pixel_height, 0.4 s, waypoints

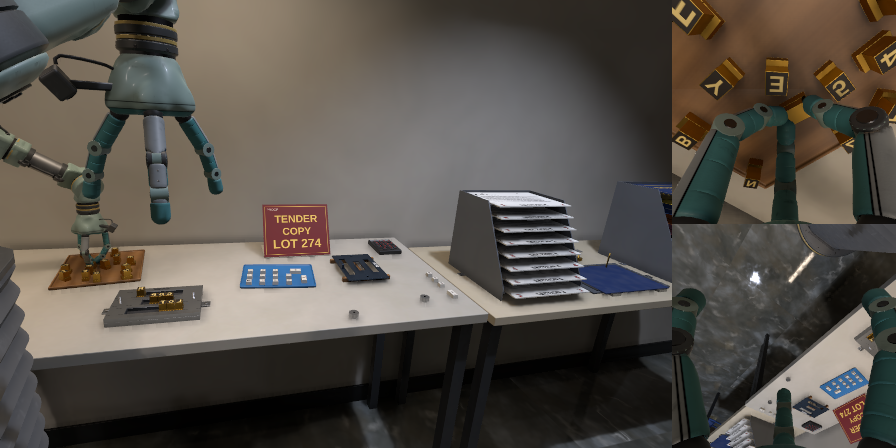R -203 108 443, 0 100 0, -43 0 90, 142, tips 0 -82 147, 71 41 147, -71 41 147. L -718 492 1099, 1 100 -5, 20 -5 -98, 11, tips 0 28 147, 6 -2 144, -6 -1 144. Base. Camera 519, 2 29 96, 100 -6 0

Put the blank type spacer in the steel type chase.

R157192411500500500500 L091244075500500500497t500477490i491516489m509515489
